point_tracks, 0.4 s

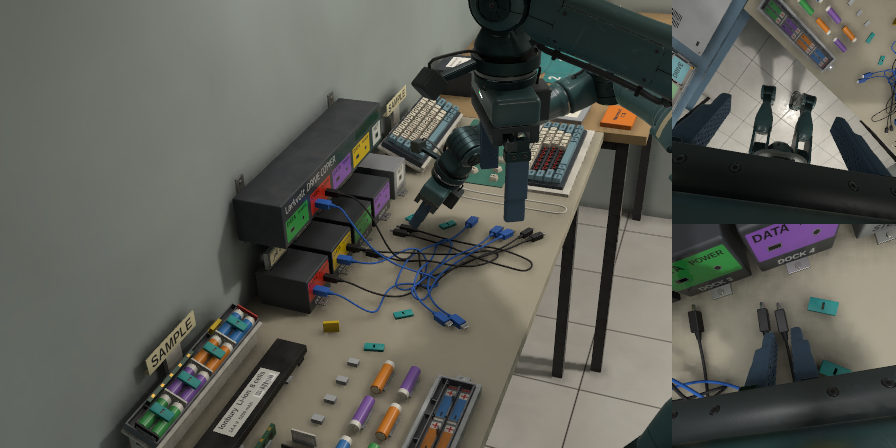R 168 -11 1681, -37 64 67, 48 -48 73, 17. L 182 -46 911, 7 85 52, -6 -52 85, 110. Base. Camera 915, -7 -85 -52
0: (444.5, 177.5, 1.601)
1: (413.6, 221.9, 1.668)
2: (421.0, 213.2, 1.694)
10: (503.7, 79.3, 0.848)
11: (487.2, 155.2, 0.967)
12: (514.3, 211.5, 0.856)
base: (0.000, 0.000, 0.000)

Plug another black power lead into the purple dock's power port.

0: (444.8, 185.9, 1.607)
1: (413.0, 230.6, 1.671)
2: (421.7, 220.3, 1.703)
10: (503.5, 79.4, 0.849)
11: (487.0, 155.3, 0.967)
12: (514.1, 211.6, 0.856)
